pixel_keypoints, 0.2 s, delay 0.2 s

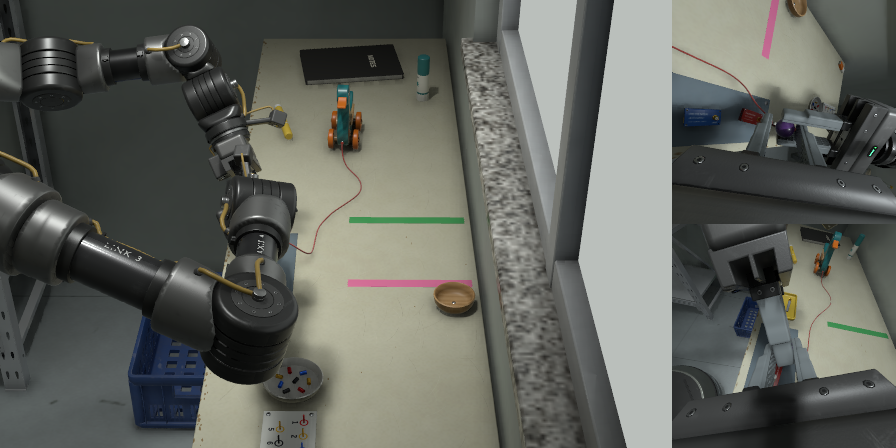R -114 -14 1755, 3 4 100, 91 -42 -1, 24. L -114 -17 1762, 41 90 -12, -6 -10 -99, 33. Camera 1103, -1 -82 -57

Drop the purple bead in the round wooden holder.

R419480500415493500438478500 L396378499424476497429483502
